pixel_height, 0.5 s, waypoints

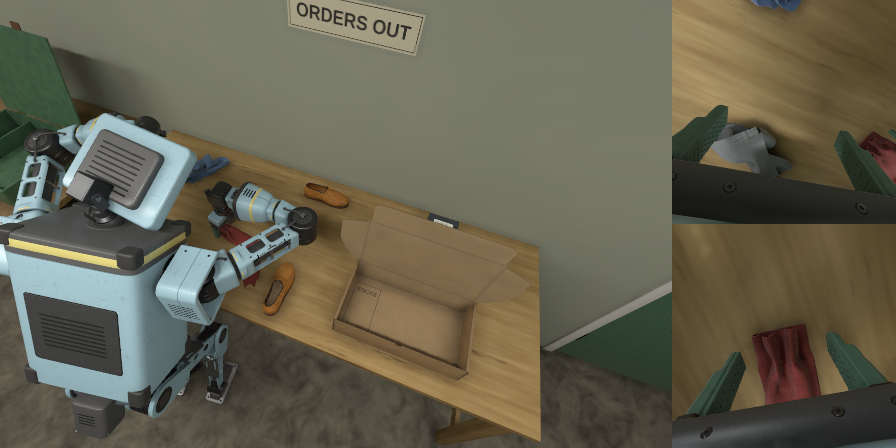R -369 1040 760, -15 99 8, 49 0 87, 84. L -576 900 883, 0 100 0, 98 0 -18, 110. Base. Camera 1071, 5 79 61, 100 -6 0

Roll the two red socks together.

R226228018
